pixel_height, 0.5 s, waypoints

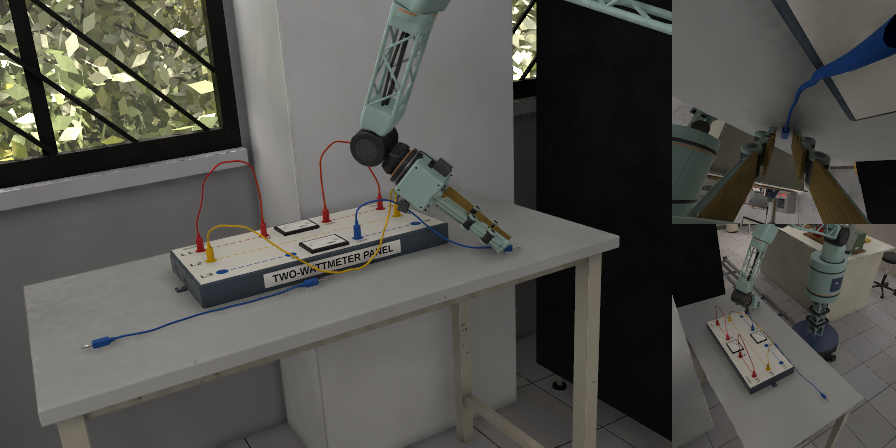R 305 492 1364, 73 64 -24, 30 0 95, 30. Camera 521, -3 30 95, 100 9 0

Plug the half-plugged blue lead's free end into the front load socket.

R496237029501500501470
